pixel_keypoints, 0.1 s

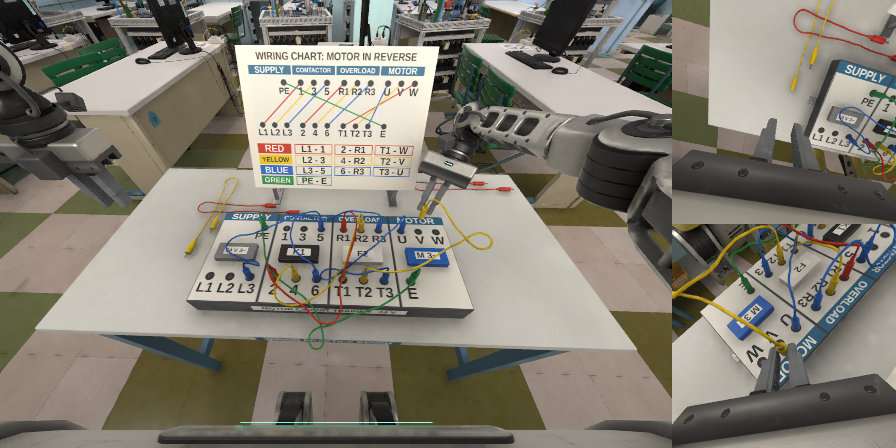R 216 -39 538, -39 88 26, -79 -47 39, 12. L -399 -45 402, 0 65 76, 100 0 0, 21. Base. Head 0 50. Camera 494, 0 -64 -77

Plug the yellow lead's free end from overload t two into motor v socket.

R613412499593486503583479497 L214367500 B500500500 E499500
